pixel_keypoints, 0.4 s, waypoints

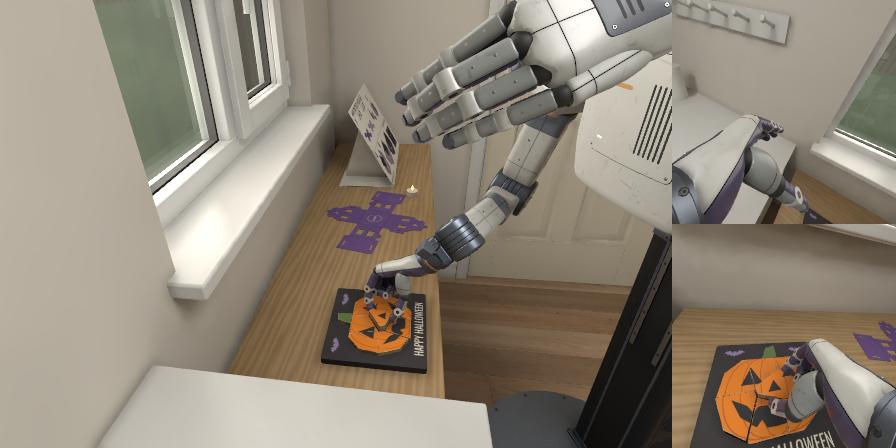R 94 178 858, -25 95 17, -78 -31 55, 26, tips 15 17 124, 15 73 125, 6 44 70, -10 40 62, -21 40 56. L 106 -110 345, -44 27 85, 82 -26 51, 96, tips 15 12 123, 21 -106 124, 4 -106 125, -13 -107 122, -28 -104 102. Base. Camera 1355, -5 -86 -51

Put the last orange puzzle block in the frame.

R560548502550634507538624497t500502500i500498500m500500501r500500500l501500501 L770141500 B500500500
